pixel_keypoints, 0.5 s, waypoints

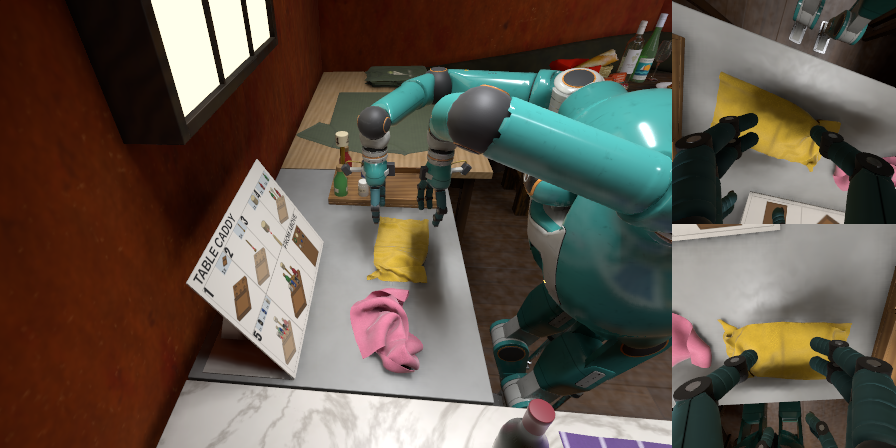R 106 -38 1000, 10 80 59, 14 -60 79, 56, tips 0 -37 145, 12 36 147, -12 36 146. L 241 -30 986, 1 80 60, 16 59 -79, 55, tips 0 37 146, 12 -35 146, -12 -35 147. Base. Camera 711, -4 -79 -61

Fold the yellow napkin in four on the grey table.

R539468562545535560548510550t500501500i500500500m500500500 L591472561584540559575513554t500500500i500500500m500500500
